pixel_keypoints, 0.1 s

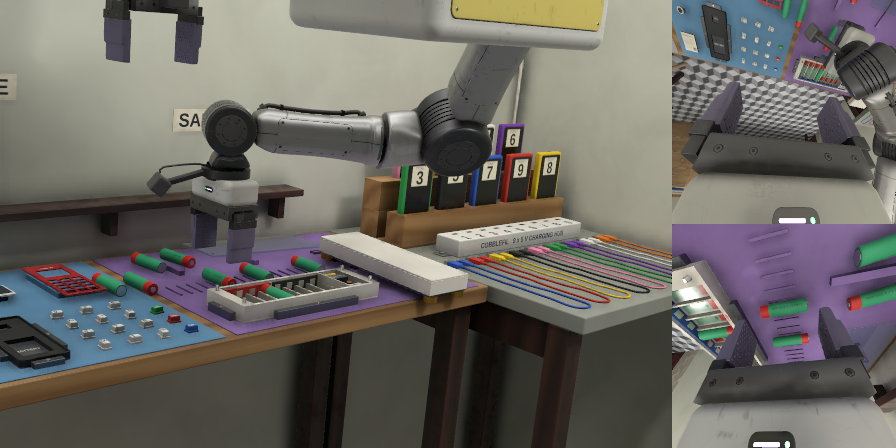R -166 33 1361, -9 97 22, -66 -22 71, 78. L -230 -216 1183, -9 97 22, 68 -10 73, 94. Base. Camera 405, 9 -97 -22

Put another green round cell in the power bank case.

R389435504404568504365543504 L322117500 B500500500
